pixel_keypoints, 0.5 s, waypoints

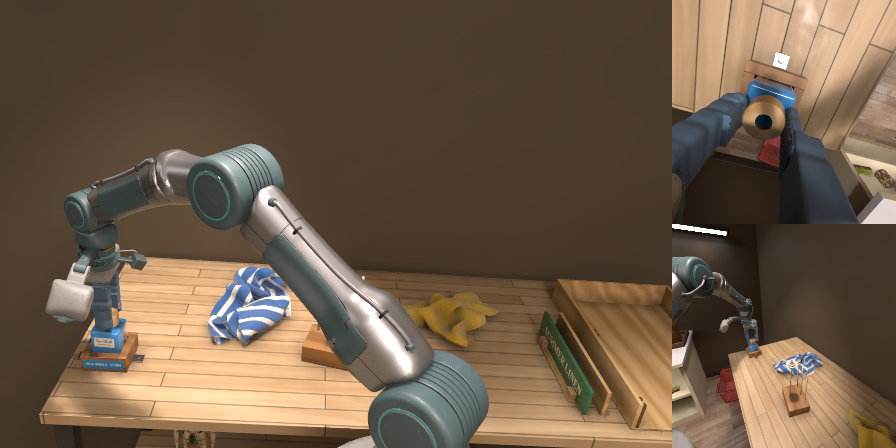R -458 193 1231, -8 90 44, 3 44 -90, 40. Base. Camera 853, 8 -90 -44

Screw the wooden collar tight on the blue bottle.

R259562508268638490257642525 B500500500
